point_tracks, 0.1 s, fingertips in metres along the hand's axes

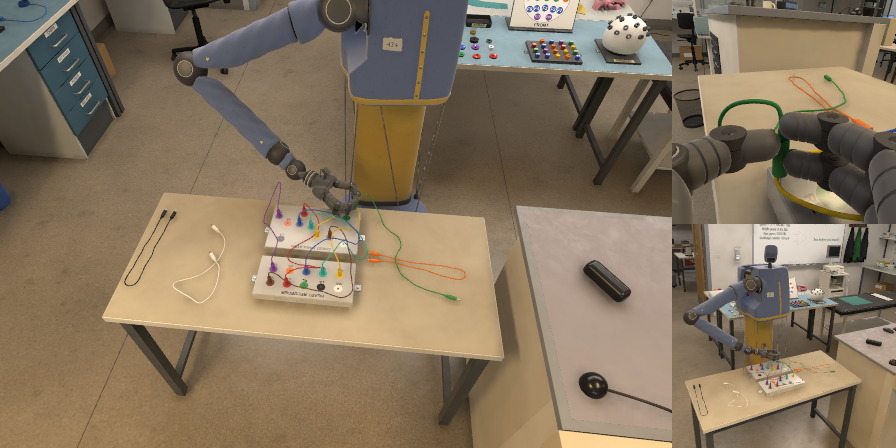R 72 -72 1590, 84 49 -22, -52 66 -54, 0, tips 0 -14 160, 15 6 162, -15 11 161. Base. Camera 1249, 0 -64 -77
0: (327.0, 187.3, 1.616)
1: (356.5, 201.3, 1.595)
2: (353.7, 204.8, 1.584)
3 thumb: (0.000, -0.014, 0.160)
4 index: (0.015, 0.006, 0.162)
5 middle: (-0.015, 0.011, 0.161)
base: (0.000, 0.000, 0.000)

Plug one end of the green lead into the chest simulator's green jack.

0: (328.9, 184.4, 1.616)
1: (358.4, 198.3, 1.595)
2: (355.7, 201.8, 1.584)
3 thumb: (0.000, 0.012, 0.141)
4 index: (0.015, -0.017, 0.146)
5 middle: (-0.015, -0.010, 0.148)
